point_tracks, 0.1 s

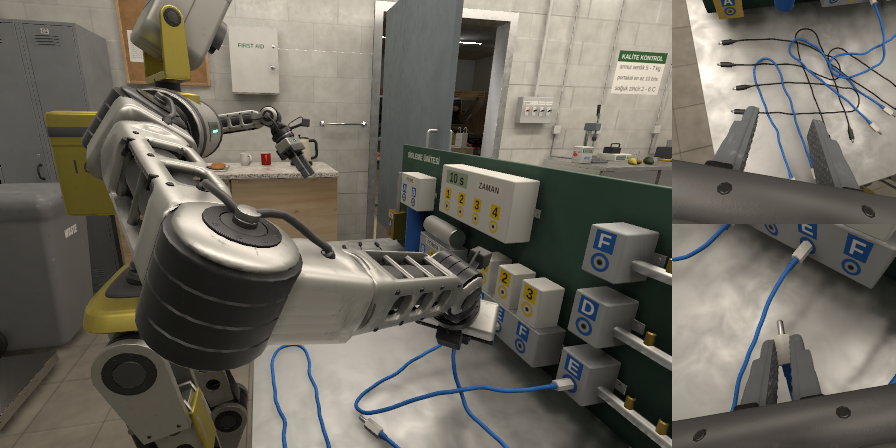R 205 185 576, 33 55 77, 86 15 -48, 12. L -90 -165 1106, 56 82 11, -22 27 -94, 46. Base. Camera 445, 1 -96 -29
0: (452.7, 307.3, 0.484)
1: (447.6, 330.4, 0.584)
2: (467.6, 336.3, 0.569)
10: (285.5, 140.1, 1.093)
11: (303.8, 173.2, 1.075)
12: (309.9, 170.4, 1.137)
base: (0.000, 0.000, 0.000)

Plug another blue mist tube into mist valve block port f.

0: (451.1, 299.1, 0.506)
1: (461.8, 327.2, 0.593)
2: (473.4, 332.1, 0.580)
